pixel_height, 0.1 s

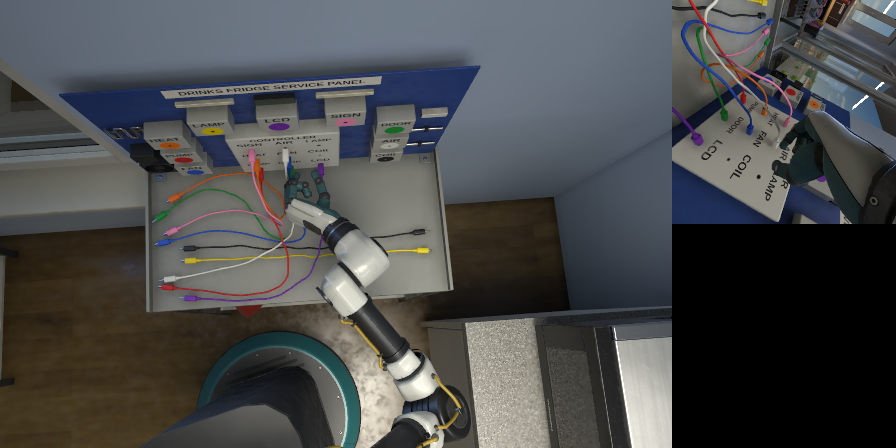R -61 1039 279, -5 29 95, -99 9 -8, 10, tips 15 29 124, 15 65 126, 6 44 74, -10 40 66, -21 39 60. Base. Camera 1270, 0 98 18, 100 0 0

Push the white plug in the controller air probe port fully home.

R289172233500501503499t500500500i499500500m500500500r500500499l500500500
